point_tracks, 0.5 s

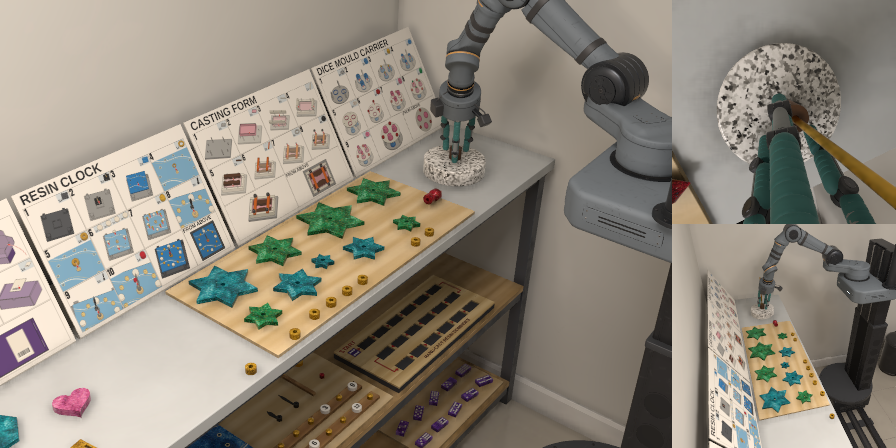R 308 -191 2240, 4 66 75, 17 -74 65, 44. Base. Camera 1075, 1 -85 -52
0: (457.5, 113.2, 2.151)
1: (453.7, 157.3, 2.219)
2: (455.6, 140.2, 2.261)
base: (0.000, 0.000, 0.000)

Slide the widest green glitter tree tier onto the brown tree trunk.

0: (458.0, 106.5, 2.141)
1: (453.3, 159.3, 2.190)
2: (457.1, 125.9, 2.272)
